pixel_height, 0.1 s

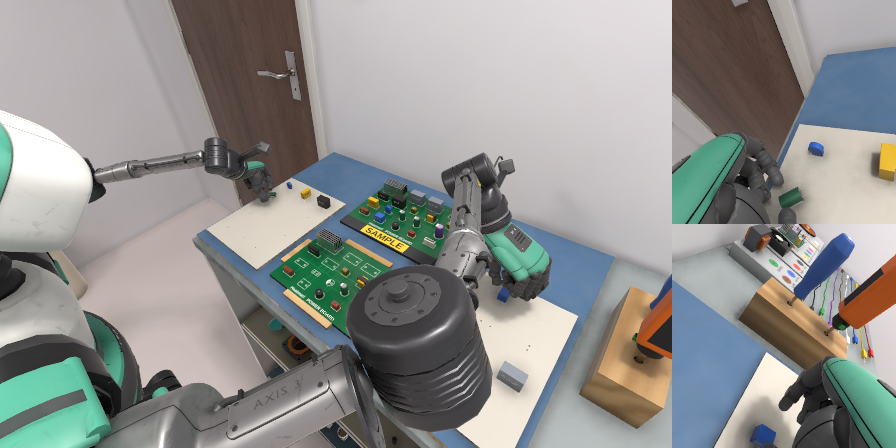R 259 491 375, 0 100 -1, 71 0 -70, 21, tips 15 21 124, 15 71 125, 7 44 74, -10 40 66, -21 39 59. L -237 522 764, 24 97 0, 0 0 -100, 12, tips 17 -28 106, 18 -67 108, 6 -43 74, -10 -40 66, -21 -39 60. Base. Camera 551, -6 64 76, 100 10 0

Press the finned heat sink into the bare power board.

R511286060500500500501t500500500i500500500m500500500r500500500l500500500 L270196020500500500501t500500500i500500500m500500500r500500499l501500500 B500500500
